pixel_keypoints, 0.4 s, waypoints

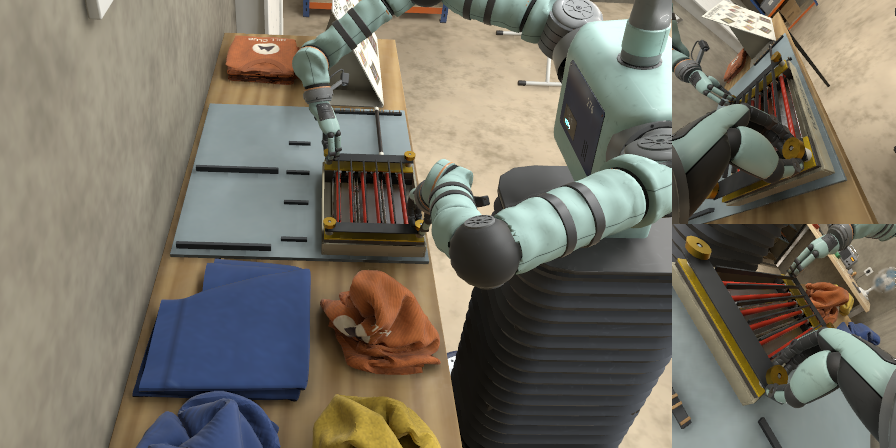R -15 -161 1477, -5 75 66, 32 64 -70, 18, tips 11 23 104, 20 53 105, 5 54 105. L 164 3 1302, -4 75 66, 31 64 -71, 16, tips 13 -24 104, 20 -56 106, 5 -50 104. Base. Camera 927, 5 -75 -66

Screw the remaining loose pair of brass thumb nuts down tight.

R494323501492388497492397504t505521493i498489496m500491496 L588429501581506505581496497t502482494i499513496m500504499 B500500500
